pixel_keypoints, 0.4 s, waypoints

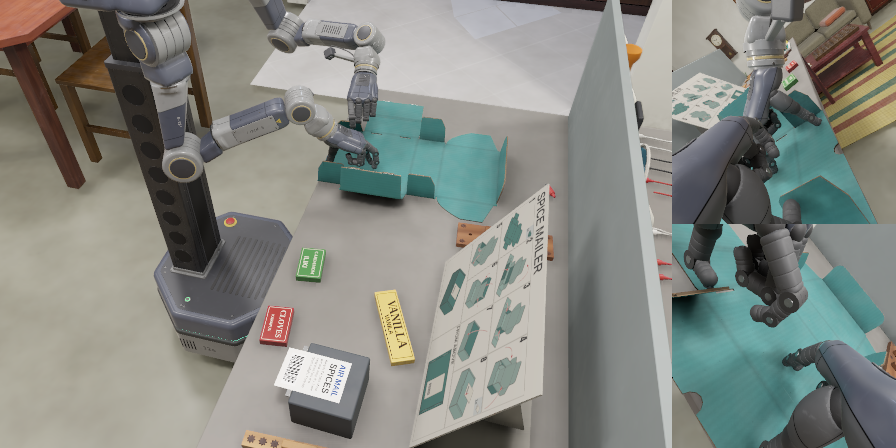R 35 -148 1438, 3 70 71, 98 -15 10, 96, tips 17 -10 124, 23 104 125, 6 109 125, -10 40 66, -21 39 59. L 49 -253 1484, -3 90 44, 15 -43 89, 30, tips 16 -15 107, 16 -77 107, 6 -43 74, -10 -40 66, -21 -39 59. Base. Camera 942, -1 -70 -72

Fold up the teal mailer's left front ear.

R520343493499408491540396496t499499499i500502500m500495501l500500500 L534270521532333522530341529t500499500i500499500m500500500r500499499l501500500 B500500500
